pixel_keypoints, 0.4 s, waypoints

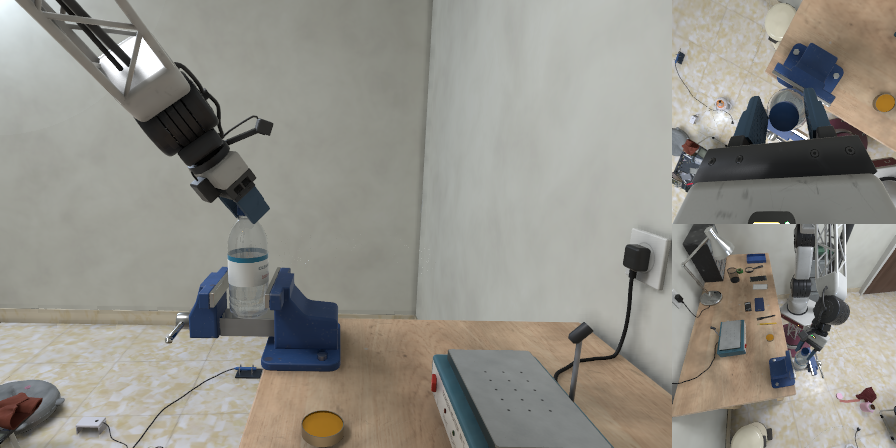R -146 -26 744, 46 71 54, 63 17 -76, 46. Camera 376, 1 -98 -20

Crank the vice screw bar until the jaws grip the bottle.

R365384492399465498421475487
